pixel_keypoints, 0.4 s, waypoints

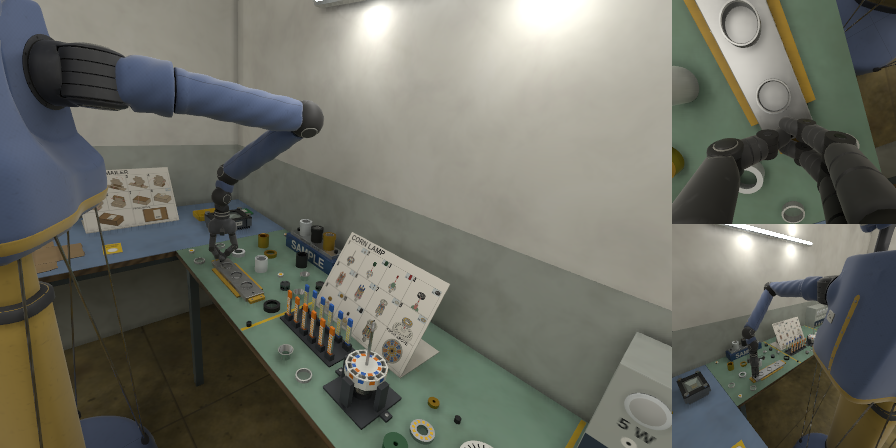R -482 136 1438, -9 93 36, -97 0 -25, 0, tips 0 -3 172, 15 3 175, -15 3 175. Base. Camera 730, 10 -93 -36

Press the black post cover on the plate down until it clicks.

R386507499390546499385546499t500512493i500490494m500491495 B500500500
